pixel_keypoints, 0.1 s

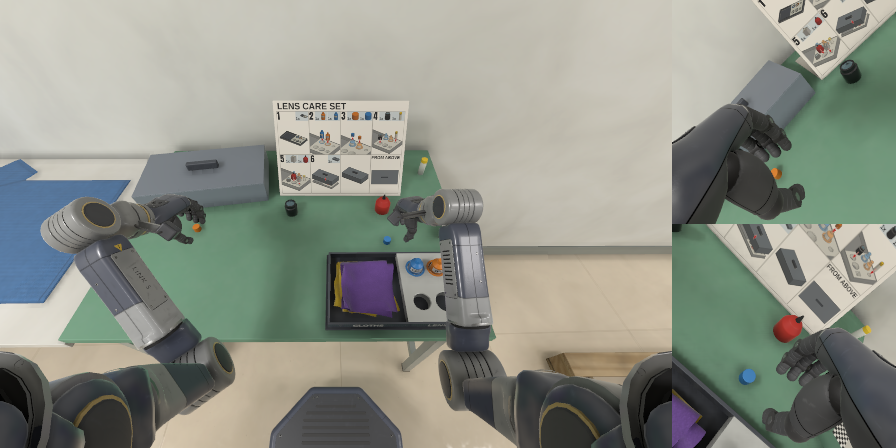R 181 15 704, 0 63 78, -21 -76 62, 41, tips 15 19 125, 21 74 126, 4 75 125, -12 75 122, -28 77 109. L -339 12 621, 2 51 86, -17 85 -50, 40, tips 15 -19 124, 21 -74 125, 4 -74 125, -12 -75 122, -28 -77 109. Base. Head 0 52. Camera 1498, 0 -62 -78

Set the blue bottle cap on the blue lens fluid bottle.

R567459523563516526555494517t500500500i500501500m500501500r500500500l500500500 L329462500354521503363492497t500500500i500500500m500500500r500499500l500499500 B500500500 E500499
